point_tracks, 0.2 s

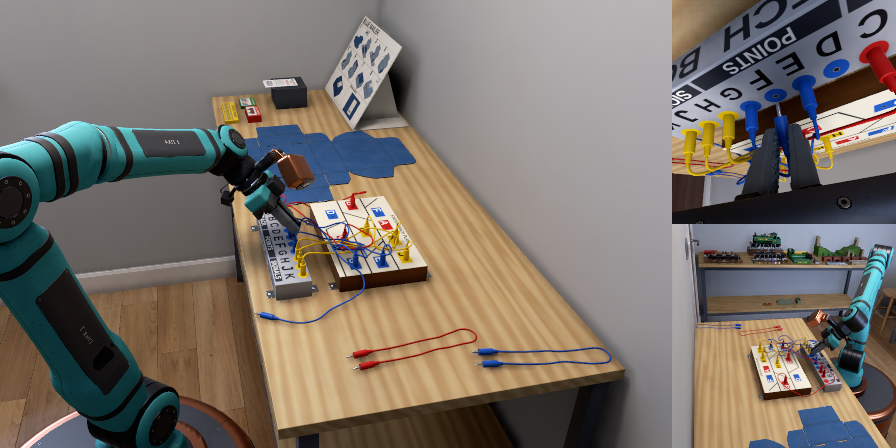R -91 3 1404, 64 69 35, 8 -50 86, 11. Camera 1604, 1 -86 -51
0: (255.2, 185.2, 1.362)
1: (291.9, 228.1, 1.391)
2: (293.8, 221.0, 1.417)

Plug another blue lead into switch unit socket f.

0: (256.8, 190.0, 1.366)
1: (293.6, 231.4, 1.399)
2: (294.8, 226.7, 1.416)
